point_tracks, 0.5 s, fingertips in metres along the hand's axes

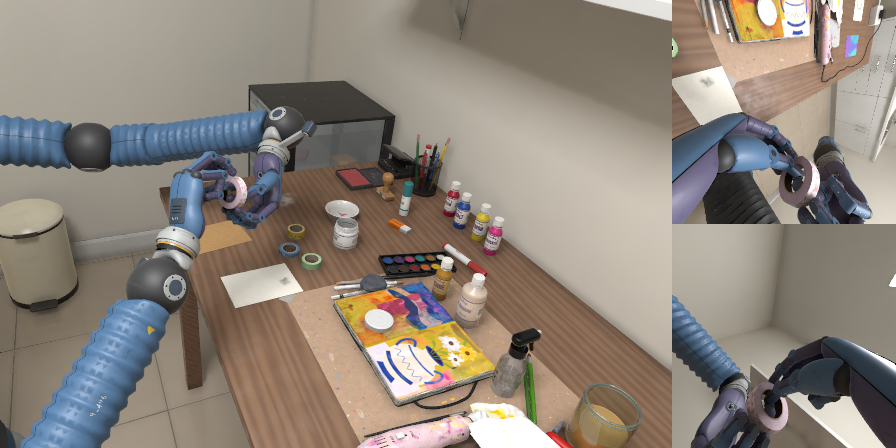R -189 -76 881, 48 -36 80, -19 -93 -31, 10, tips 14 28 144, 24 53 142, 6 53 142, -9 36 58. L -178 -37 897, -49 33 -81, -18 -95 -27, 8, tips 15 -32 145, 22 -54 141, 6 -55 141, -10 -51 137. Camera 1453, 10 -84 -53
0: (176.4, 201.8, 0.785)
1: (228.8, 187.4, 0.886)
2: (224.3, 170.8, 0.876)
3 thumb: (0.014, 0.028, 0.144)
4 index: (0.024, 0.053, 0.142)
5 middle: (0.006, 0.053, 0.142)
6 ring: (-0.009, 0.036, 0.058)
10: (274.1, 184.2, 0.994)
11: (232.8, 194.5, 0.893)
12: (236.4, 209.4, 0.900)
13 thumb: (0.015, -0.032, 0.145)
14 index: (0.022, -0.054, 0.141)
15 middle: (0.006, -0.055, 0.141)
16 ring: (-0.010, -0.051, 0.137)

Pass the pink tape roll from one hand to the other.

0: (176.5, 201.6, 0.785)
1: (229.4, 188.9, 0.887)
2: (224.0, 168.9, 0.876)
3 thumb: (0.014, 0.025, 0.145)
4 index: (0.024, 0.056, 0.142)
5 middle: (0.006, 0.056, 0.142)
10: (274.2, 184.4, 0.994)
11: (233.3, 196.9, 0.894)
12: (235.9, 207.6, 0.899)
13 thumb: (0.017, -0.041, 0.144)
14 index: (0.021, -0.049, 0.139)
15 middle: (0.006, -0.052, 0.140)
